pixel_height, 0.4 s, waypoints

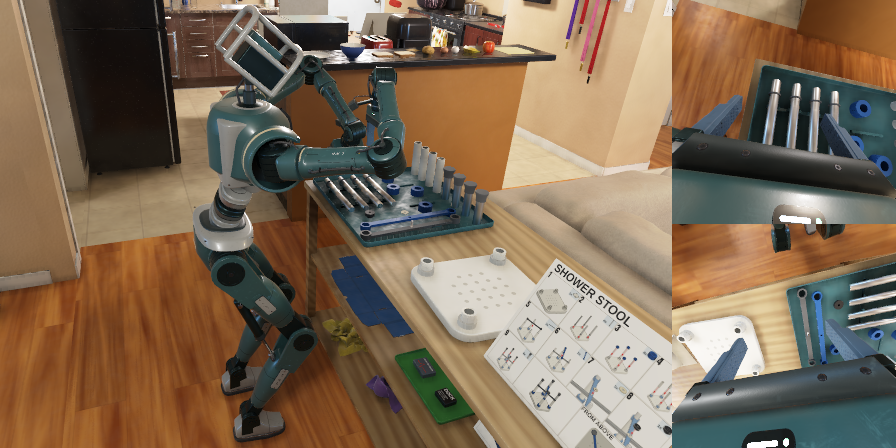R 148 552 1498, 0 100 0, -35 0 93, 110. L 47 738 1886, -20 73 65, 95 -2 31, 110. Base. Camera 909, 2 48 88, 100 -4 0

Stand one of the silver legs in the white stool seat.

R377147357 L337156173504495505500 B500500500
